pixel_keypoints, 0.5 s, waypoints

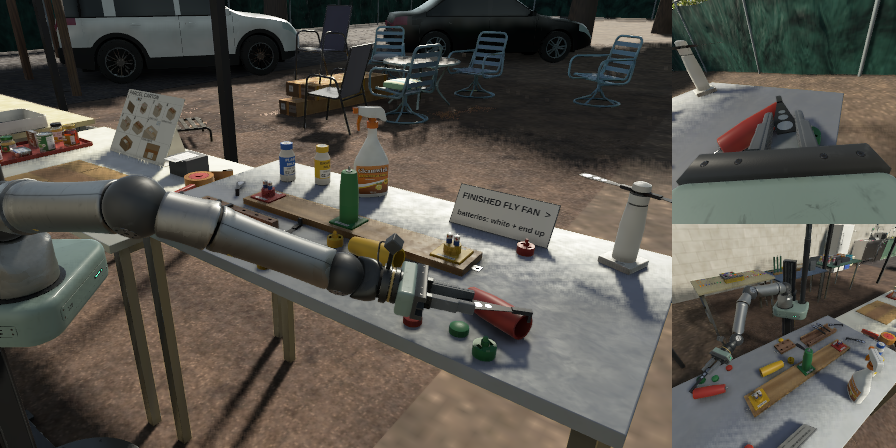R 228 134 891, 97 20 -12, -20 42 -88, 29. Base. Camera 566, 0 -91 -41

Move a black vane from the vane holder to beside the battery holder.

R562584519629596516629615523 B500500500
